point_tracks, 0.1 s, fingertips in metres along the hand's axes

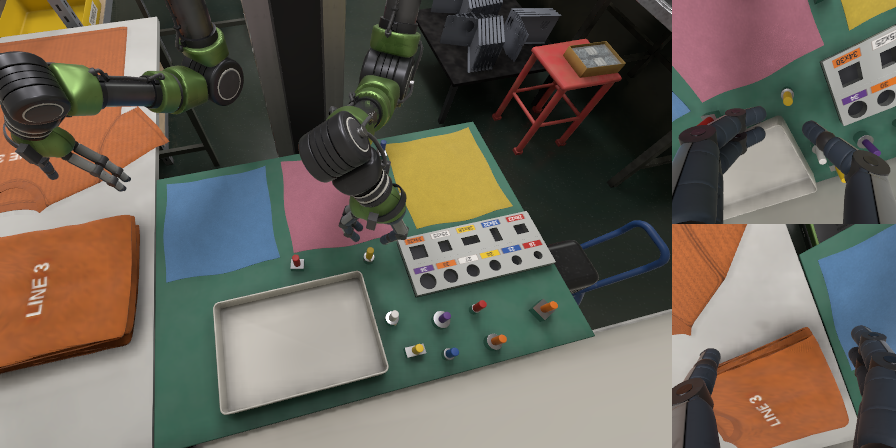R -505 -94 676, 0 46 89, 99 11 -5, 126, tips 0 -75 146, 12 74 147, -12 74 147. L 66 20 636, 0 46 89, 95 27 -14, 36, tips 0 27 145, 12 -26 147, -12 -26 147. Base. Camera 707, 0 -46 -89
0: (38.4, 134.9, 0.570)
1: (50.6, 172.7, 0.680)
2: (119.6, 179.9, 0.672)
3 thumb: (0.000, -0.075, 0.146)
4 index: (0.012, 0.074, 0.147)
5 middle: (-0.012, 0.074, 0.147)
10: (377.0, 200.9, 0.529)
11: (384.4, 237.8, 0.632)
12: (355.8, 229.7, 0.640)
13 thumb: (0.000, 0.027, 0.145)
14 index: (0.012, -0.026, 0.147)
15 middle: (-0.012, -0.026, 0.147)
base: (0.000, 0.000, 0.000)

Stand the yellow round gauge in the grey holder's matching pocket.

0: (38.6, 135.1, 0.570)
1: (50.8, 172.8, 0.681)
2: (119.8, 180.0, 0.673)
10: (378.2, 208.1, 0.551)
11: (384.9, 243.6, 0.653)
12: (357.7, 233.7, 0.662)
